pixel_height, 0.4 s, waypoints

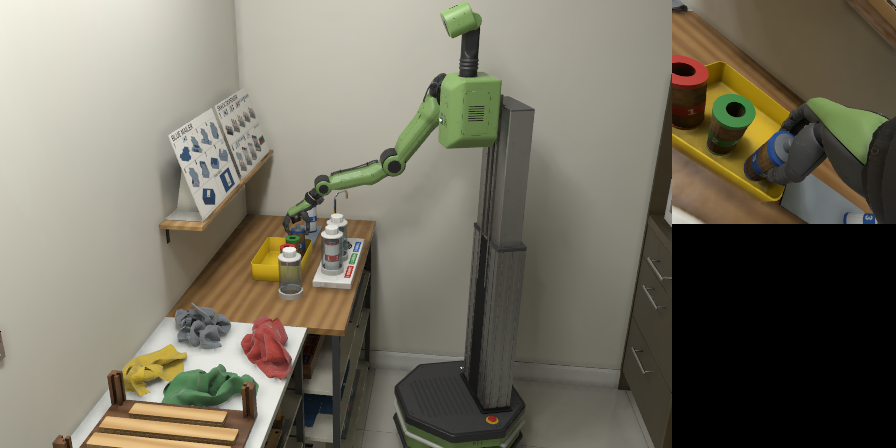R -161 1024 2515, 0 100 0, -100 0 8, 52, tips 15 9 124, 24 76 126, 6 77 126, -10 43 56. Base. Camera 1141, 0 37 93, 100 1 0

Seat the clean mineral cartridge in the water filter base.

R299215169500516500528t500490500i499518500m500517500r500499505
